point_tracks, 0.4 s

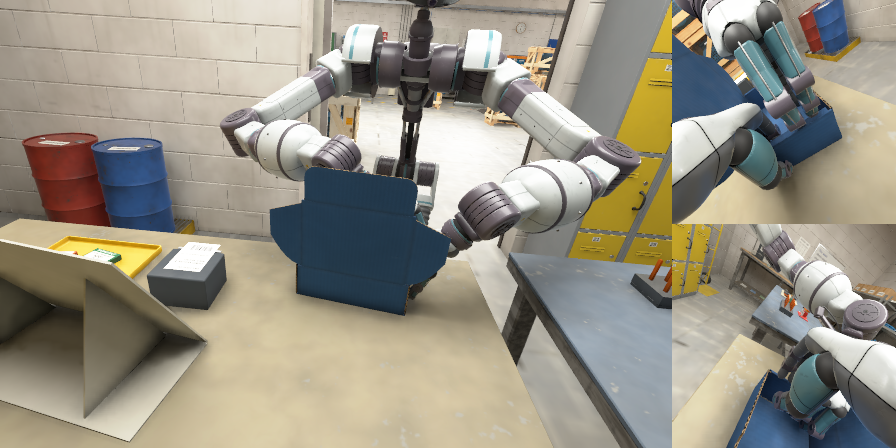R 152 51 830, 16 91 38, 96 -5 -27, 26, tips 22 36 153, 30 80 155, 6 83 156. L 156 148 786, -7 90 43, 97 17 -18, 3, tips 22 -46 152, 31 -69 153, 6 -70 153. Base. Camera 498, 6 -90 -44
0: (395.3, 196.4, 0.784)
1: (390.3, 245.1, 0.836)
2: (410.1, 244.4, 0.824)
3: (0.022, 0.036, 0.153)
4: (0.030, 0.080, 0.155)
5: (0.006, 0.083, 0.156)
10: (414.7, 242.2, 0.734)
11: (410.7, 290.8, 0.784)
12: (400.2, 288.6, 0.788)
13: (0.022, -0.046, 0.152)
14: (0.031, -0.069, 0.153)
15: (0.006, -0.070, 0.153)
base: (0.000, 0.000, 0.000)

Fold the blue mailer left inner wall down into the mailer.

0: (393.8, 204.0, 0.791)
1: (389.0, 251.6, 0.843)
2: (407.7, 251.1, 0.832)
3: (0.022, 0.035, 0.153)
4: (0.030, 0.081, 0.155)
5: (0.006, 0.079, 0.154)
10: (413.8, 245.6, 0.738)
11: (409.5, 293.5, 0.788)
12: (400.5, 291.7, 0.792)
13: (0.025, -0.073, 0.140)
14: (0.029, -0.056, 0.147)
15: (0.006, -0.062, 0.149)
